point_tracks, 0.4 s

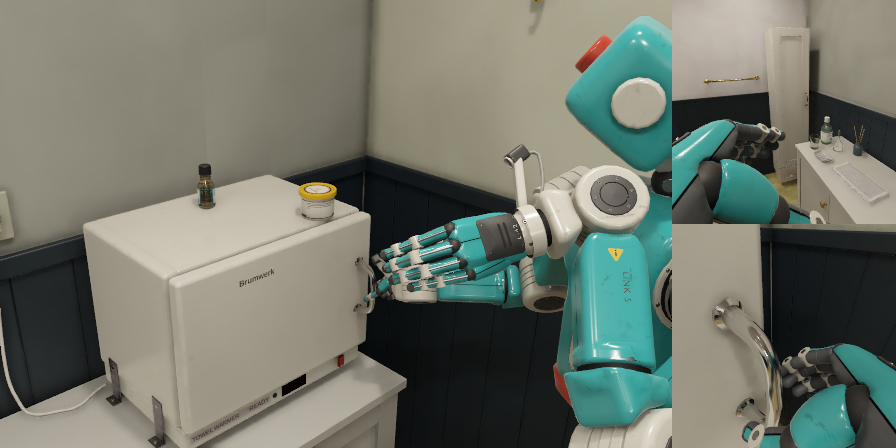R 70 128 1238, -69 45 57, 46 -34 82, 36, tips 10 8 82, 14 54 83, 3 54 83, -9 54 80, -18 55 72. L 69 27 583, -74 32 60, 62 -3 78, 63, tips 10 8 81, 14 -69 82, 3 -70 83, -8 -70 80, -19 -69 68. Camera 1593, 2 -92 -39
0: (421.5, 265.0, 1.170)
1: (366.1, 298.1, 1.215)
2: (378.4, 285.3, 1.261)
3: (0.010, 0.008, 0.082)
4: (0.014, 0.054, 0.083)
5: (0.003, 0.054, 0.083)
6: (-0.009, 0.054, 0.080)
7: (-0.018, 0.055, 0.072)
10: (539.6, 208.3, 0.511)
11: (437.4, 250.6, 0.616)
12: (387.3, 257.2, 0.550)
13: (0.010, 0.008, 0.081)
14: (0.014, -0.069, 0.082)
15: (0.003, -0.070, 0.083)
16: (-0.008, -0.070, 0.080)
17: (-0.019, -0.069, 0.068)

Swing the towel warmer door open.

0: (418.9, 264.1, 1.173)
1: (363.7, 297.0, 1.218)
2: (376.0, 284.4, 1.264)
7: (-0.019, 0.055, 0.073)
10: (540.0, 208.4, 0.511)
11: (437.6, 250.6, 0.616)
12: (387.6, 257.2, 0.550)
